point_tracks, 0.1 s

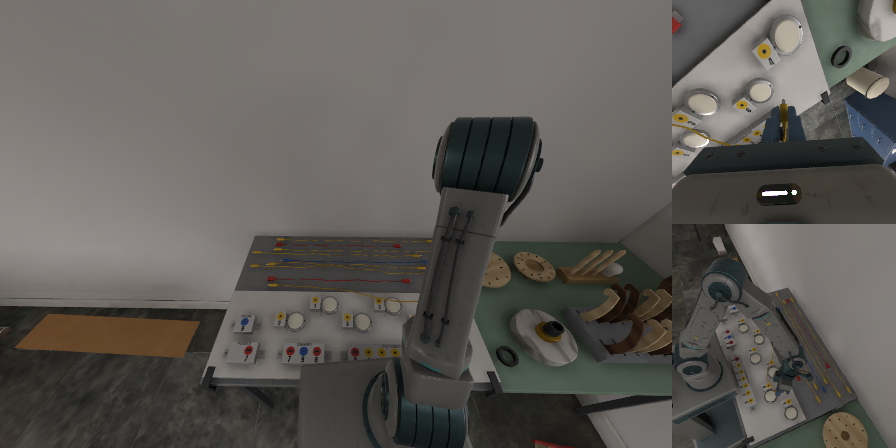R 347 218 672, 12 92 38, 86 10 -50, 11. Base. Camera 784, 0 -72 -69
0: (454.0, 261.6, 0.626)
1: (445.0, 294.2, 0.680)
2: (456.4, 296.9, 0.665)
base: (0.000, 0.000, 0.000)

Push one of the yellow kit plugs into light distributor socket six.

0: (451.2, 266.3, 0.629)
1: (444.1, 301.9, 0.668)
2: (451.6, 303.2, 0.661)
